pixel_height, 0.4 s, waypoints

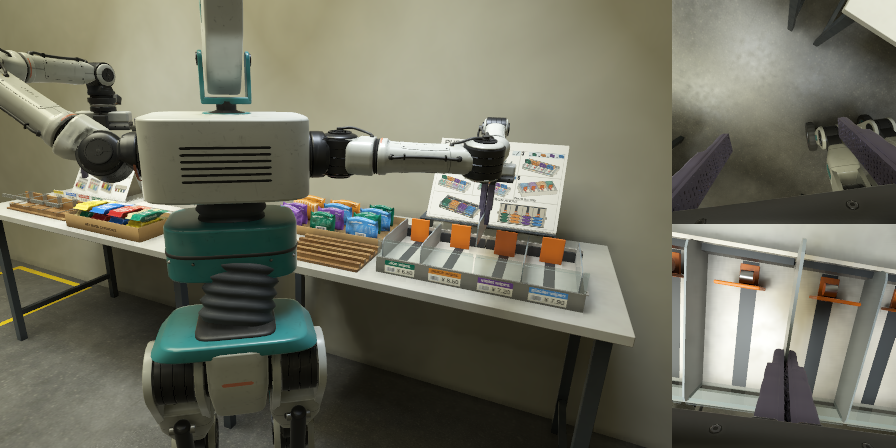R 435 363 1221, 0 100 0, 90 0 -43, 2. L -620 240 1214, 0 100 0, 98 0 20, 128. Base. Camera 531, 0 30 95, 100 -2 0

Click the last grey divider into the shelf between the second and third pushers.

R481237111500501500498 L111172291 B500500500
